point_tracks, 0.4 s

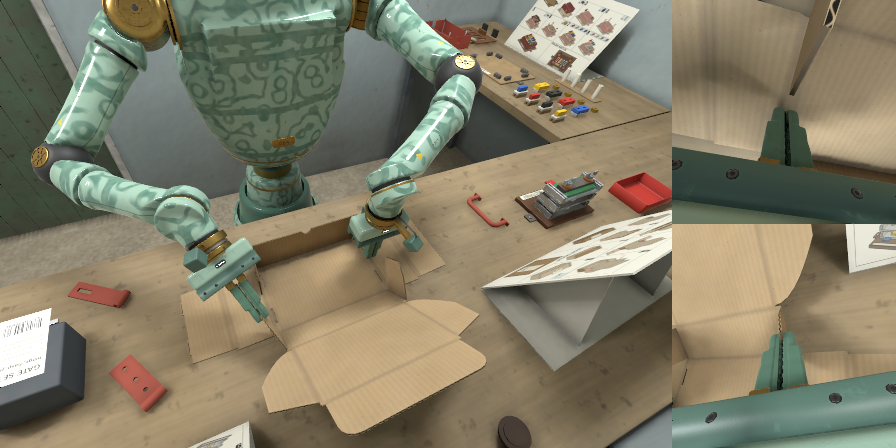R -131 152 587, 57 81 11, -78 58 -24, 2. L 75 60 753, -9 61 79, -90 28 -32, 2. Base. Camera 624, 6 -67 -74
0: (215.5, 255.6, 0.574)
1: (263.7, 307.6, 0.589)
2: (253.1, 315.8, 0.584)
10: (380.0, 216.4, 0.658)
11: (364.9, 252.0, 0.749)
12: (373.7, 248.9, 0.757)
base: (0.000, 0.000, 0.000)

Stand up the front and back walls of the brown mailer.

0: (222.3, 245.4, 0.604)
1: (262.9, 298.5, 0.624)
2: (253.3, 305.0, 0.616)
10: (379.2, 217.4, 0.666)
11: (364.6, 253.0, 0.756)
12: (372.5, 250.3, 0.762)
